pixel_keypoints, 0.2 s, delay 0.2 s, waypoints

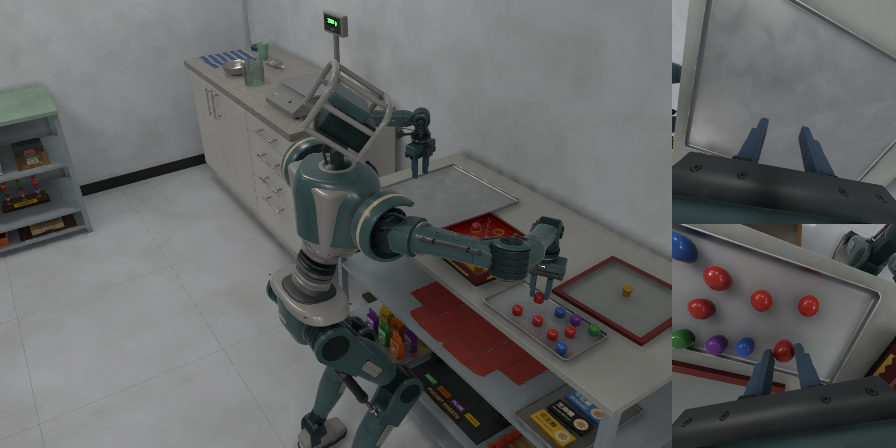R 569 193 1679, 6 86 51, -88 -20 44, 28. L 305 -186 2181, 5 85 52, 75 -38 54, 43. Base. Camera 1118, -5 -85 -52

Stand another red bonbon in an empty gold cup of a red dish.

R682506539685561540671557535 L583376500588418500577426500 B500500500
